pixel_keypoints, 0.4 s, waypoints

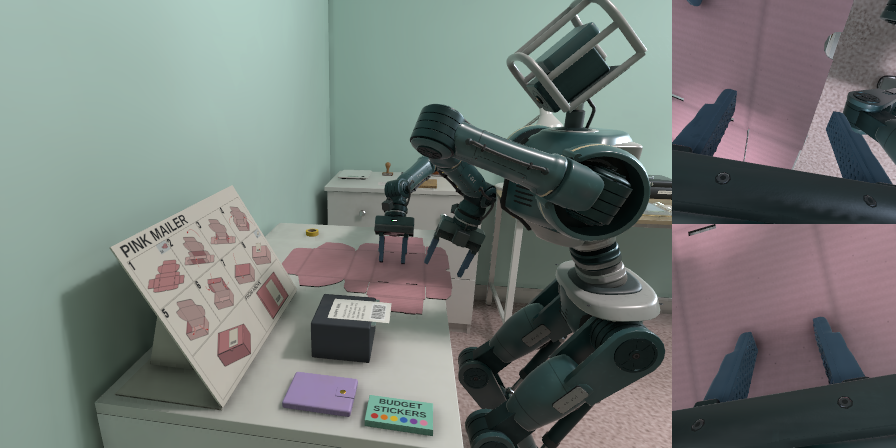R 159 99 1212, -11 96 -26, -98 -6 19, 51. L 281 108 1110, -32 88 36, 92 37 -8, 80. Base. Camera 483, -1 -95 -30

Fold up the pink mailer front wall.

R558493501565555502543553500 L625500502624571500587549501 B500500500
